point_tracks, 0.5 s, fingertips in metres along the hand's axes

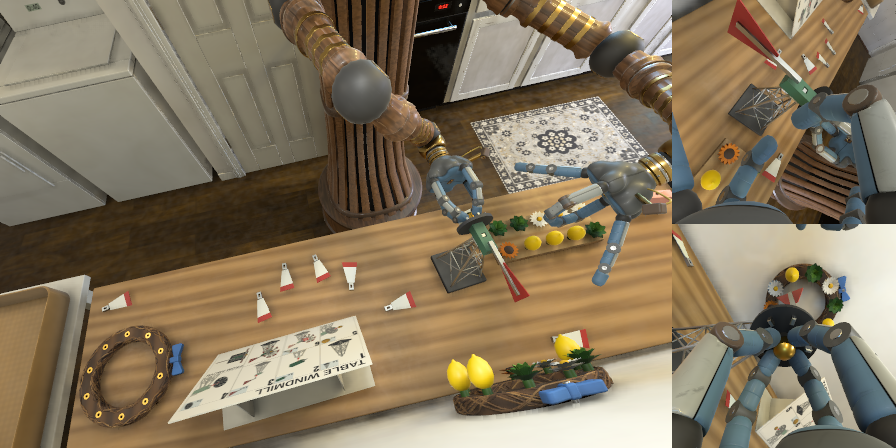R 341 -23 790, 26 85 -46, -91 7 -40, 20, tips 0 -19 179, 20 -1 178, 1 20 179, -20 0 179. L 468 -5 683, -68 50 54, -68 -17 -71, 30, tips 0 24 163, 146 0 158, 0 -25 163, -146 0 157. Base. Camera 1754, -9 -46 -88
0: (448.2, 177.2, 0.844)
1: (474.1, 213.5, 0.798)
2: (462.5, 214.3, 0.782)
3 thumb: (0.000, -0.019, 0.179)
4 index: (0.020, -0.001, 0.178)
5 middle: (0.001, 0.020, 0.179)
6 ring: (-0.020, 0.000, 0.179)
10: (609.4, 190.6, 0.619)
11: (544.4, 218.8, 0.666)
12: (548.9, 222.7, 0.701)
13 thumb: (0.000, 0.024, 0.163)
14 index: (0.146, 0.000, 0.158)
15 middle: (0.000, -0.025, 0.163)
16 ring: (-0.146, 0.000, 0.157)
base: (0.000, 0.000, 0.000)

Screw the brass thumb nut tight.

0: (448.0, 176.8, 0.845)
1: (474.0, 213.7, 0.803)
2: (462.0, 213.2, 0.778)
3 thumb: (0.000, -0.025, 0.178)
4 index: (0.025, -0.001, 0.178)
5 middle: (0.001, 0.025, 0.178)
6 ring: (-0.025, 0.000, 0.178)
10: (609.3, 190.7, 0.619)
11: (544.3, 218.9, 0.666)
12: (548.7, 222.8, 0.701)
13 thumb: (0.000, 0.024, 0.162)
14 index: (0.145, 0.000, 0.158)
15 middle: (0.000, -0.025, 0.162)
16 ring: (-0.146, 0.000, 0.158)
